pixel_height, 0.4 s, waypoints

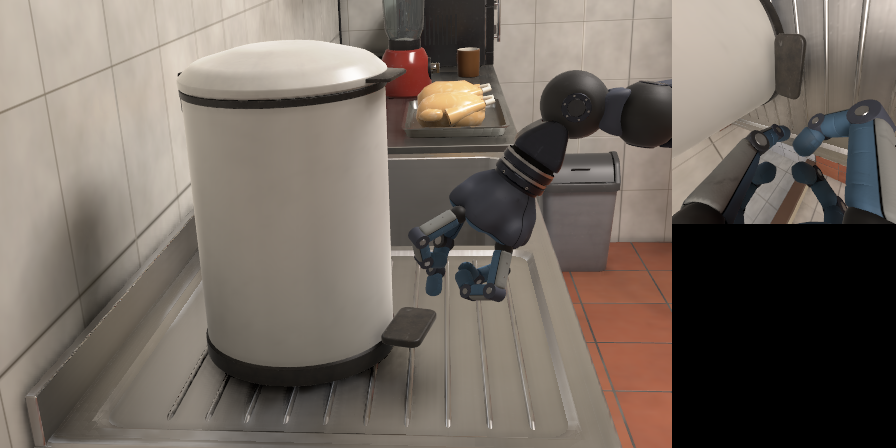R 96 386 867, -58 81 4, 37 31 -87, 8, tips 0 0 146, 23 0 108, 0 23 108, -23 0 108. Camera 508, -2 33 94, 100 5 0

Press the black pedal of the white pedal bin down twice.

R439286106520492502500t500500500i500500500m500501501r500500501
